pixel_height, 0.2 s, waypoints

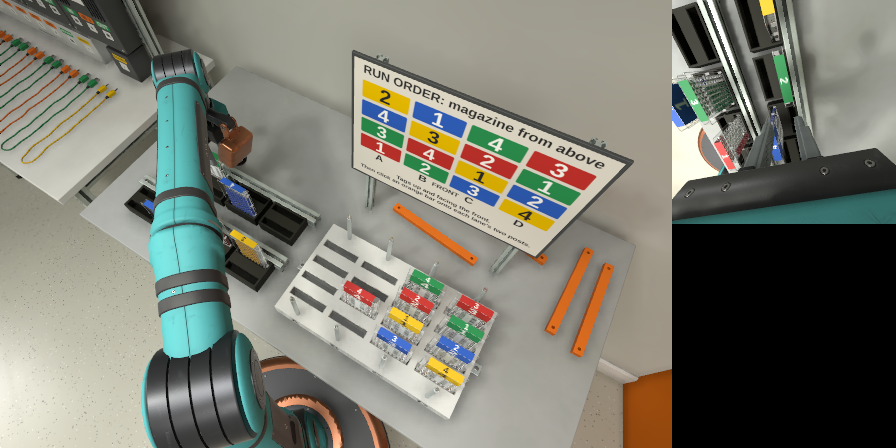R -297 731 584, 1 100 0, 54 0 84, 29. Base. Camera 905, -3 88 48, 100 3 0

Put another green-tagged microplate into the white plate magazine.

R207150144500500501500
